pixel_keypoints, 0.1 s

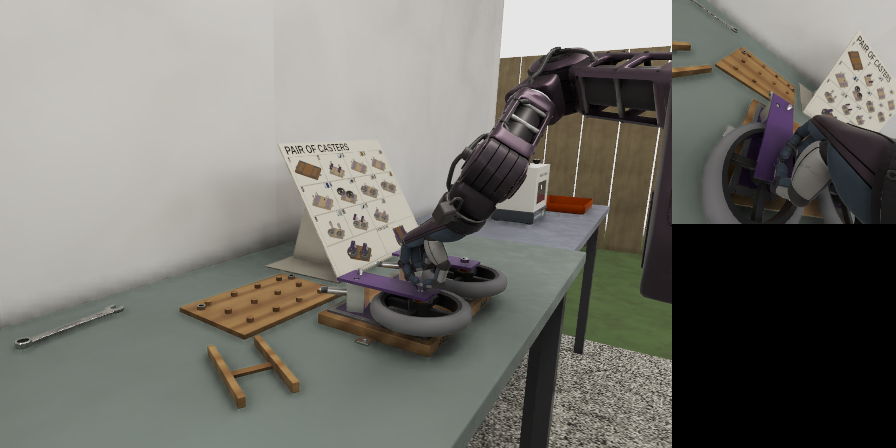R 123 92 675, -2 98 20, -58 -18 79, 3, tips 13 27 90, 15 48 93, 5 37 53, -9 35 47, -18 35 42. Base. Camera 307, 1 -98 -21

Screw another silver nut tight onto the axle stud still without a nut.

R588472498588596502579590498t501506497i501492495m500500500r500500500l500500500 B500500500
